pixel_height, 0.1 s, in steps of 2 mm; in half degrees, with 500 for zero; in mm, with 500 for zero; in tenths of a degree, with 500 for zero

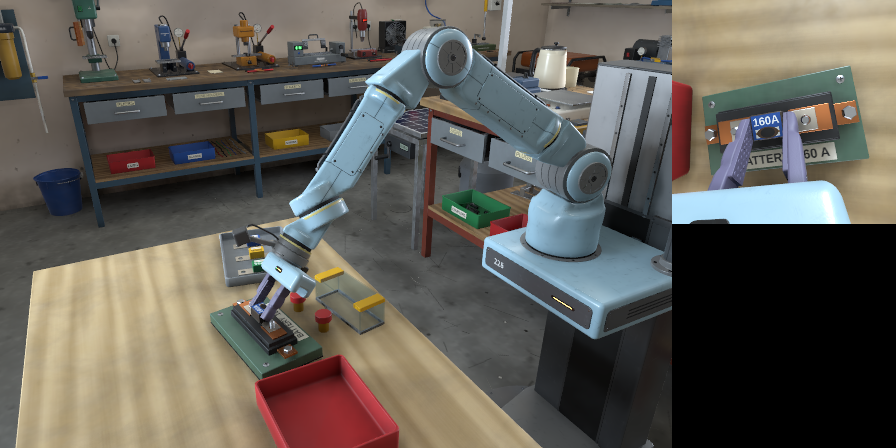R -141 488 752, -55 74 -39, -58 1 82, 31. Base. Camera 1399, -1 42 91, 100 2 0

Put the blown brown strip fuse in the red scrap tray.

R257297461500500500469 B500500500
